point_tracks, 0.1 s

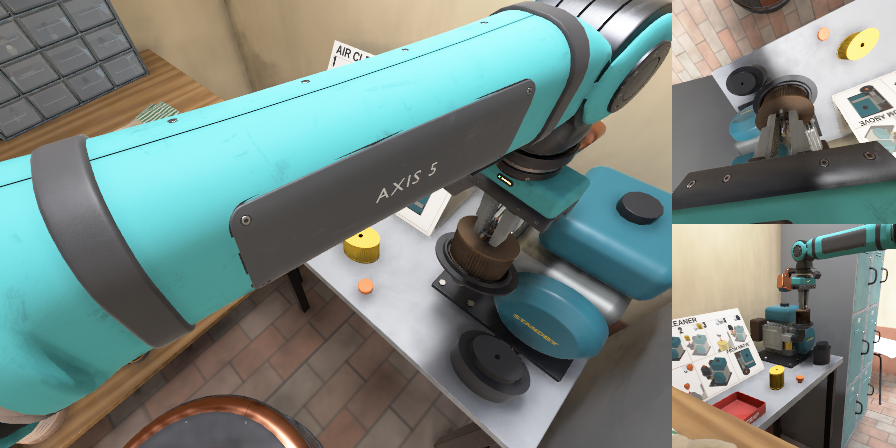R 199 7 426, 8 60 80, -56 -63 53, 15. Camera 1363, -8 -59 -80
0: (525.0, 158.2, 0.330)
1: (501.4, 237.5, 0.417)
2: (479.5, 220.2, 0.435)

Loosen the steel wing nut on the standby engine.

0: (526.0, 159.1, 0.330)
1: (501.7, 231.1, 0.423)
2: (479.3, 226.4, 0.430)
